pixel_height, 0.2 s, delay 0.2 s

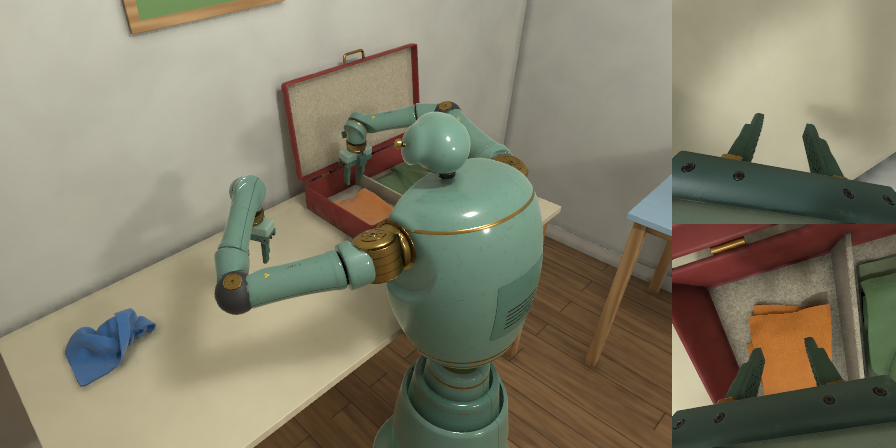R 26 906 1572, -8 99 9, 78 0 62, 51. L -253 856 1083, -3 100 3, -94 -4 34, 50. Base. Camera 1037, -2 57 82, 100 4 0

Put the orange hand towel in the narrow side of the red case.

R352177125499509500500 L255255180 B500500500
